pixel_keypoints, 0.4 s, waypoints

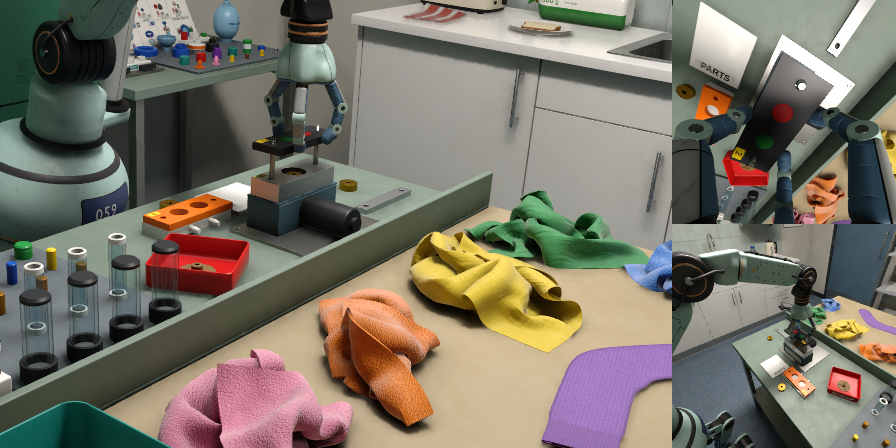R -51 -135 1515, -5 94 35, 81 25 -54, 67, tips 0 -47 147, 33 19 146, -33 20 146. Base. Camera 570, 6 -93 -36

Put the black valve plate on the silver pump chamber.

R469292509447398507483412512t500516498i496489498m502489498 B500500500
